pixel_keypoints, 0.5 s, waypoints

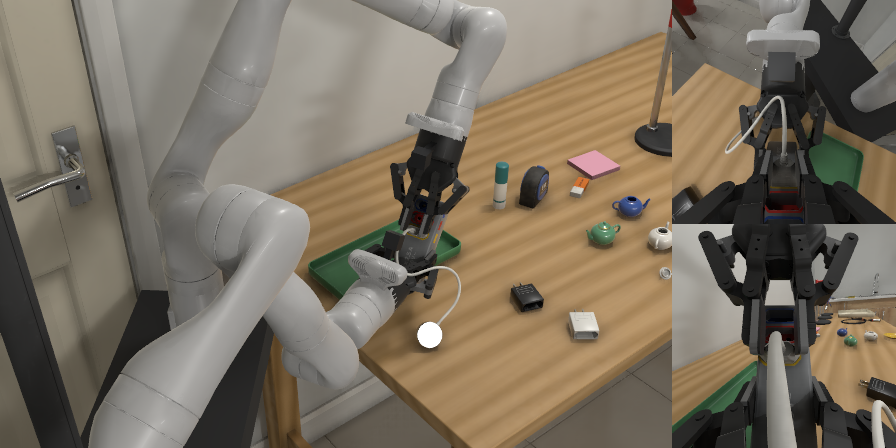R 125 50 1426, 48 -43 76, 87 33 -36, 51. L 129 -9 1391, -29 95 15, -88 -32 34, 24. Camera 973, -4 -81 -58

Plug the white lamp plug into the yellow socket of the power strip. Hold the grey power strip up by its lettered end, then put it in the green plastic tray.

R543596498559533497591552499 L604392518577494515588499521
